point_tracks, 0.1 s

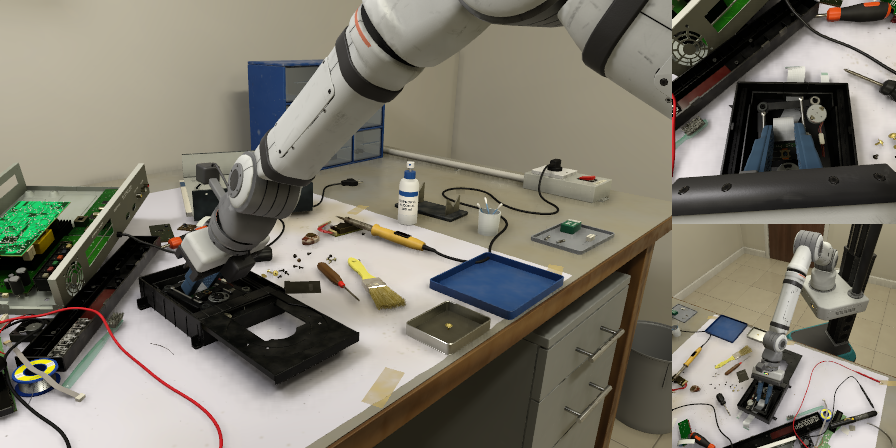R -196 84 758, -51 58 64, 64 -25 73, 23. Camera 363, 1 -94 -33
0: (230.3, 234.7, 0.681)
1: (185.8, 286.9, 0.742)
2: (210.7, 276.9, 0.773)

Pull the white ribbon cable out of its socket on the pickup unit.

0: (230.0, 234.0, 0.680)
1: (187.9, 285.5, 0.744)
2: (208.6, 277.2, 0.771)
